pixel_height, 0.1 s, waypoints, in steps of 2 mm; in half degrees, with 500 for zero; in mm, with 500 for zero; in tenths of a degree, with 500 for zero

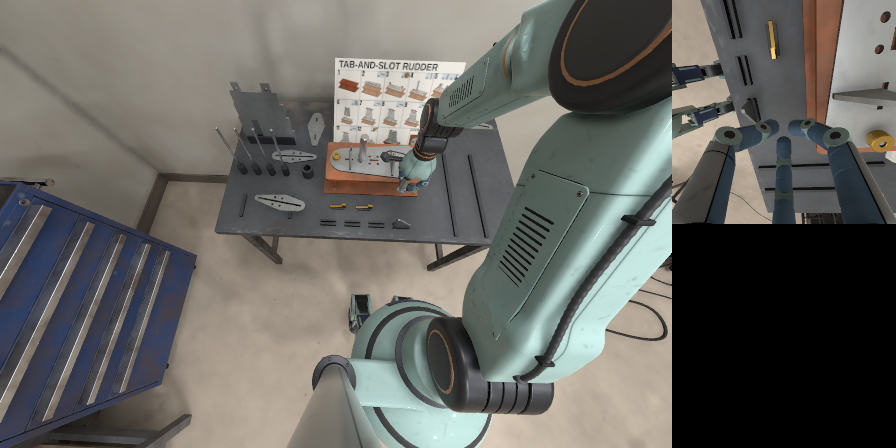R 216 604 365, -3 100 -5, 64 6 77, 13, tips 0 -15 146, 12 7 146, -12 7 146. Base. Camera 1500, 0 93 37, 100 0 0

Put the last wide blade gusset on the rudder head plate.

R405208431500440502504t500499501i502501501m498501501 B500500500
